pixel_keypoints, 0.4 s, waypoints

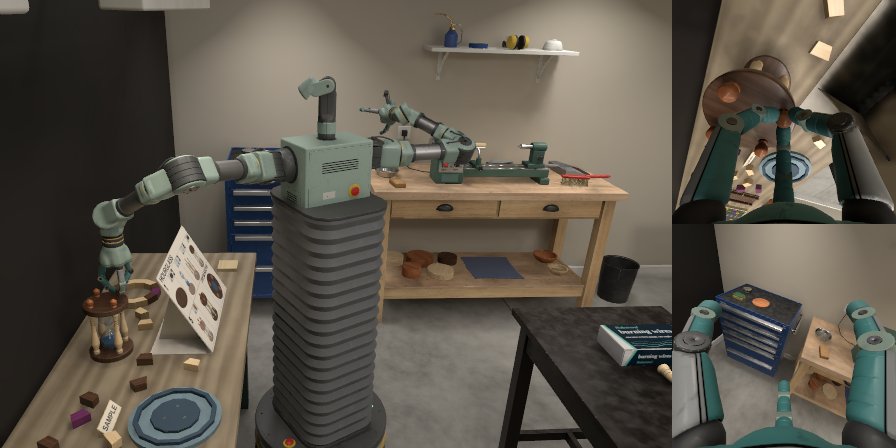R 187 -487 2416, -39 -17 91, 89 19 41, 142, tips 0 -82 147, 71 41 147, -71 41 147. L -661 198 1654, -4 93 37, 41 -32 86, 12, tips 0 14 145, 12 -7 144, -11 -7 144. Base. Camera 1014, 4 -93 -37

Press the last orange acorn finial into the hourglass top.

R555335501 L280550505292597511278610498t501466474i461524459m538523461 B500500500
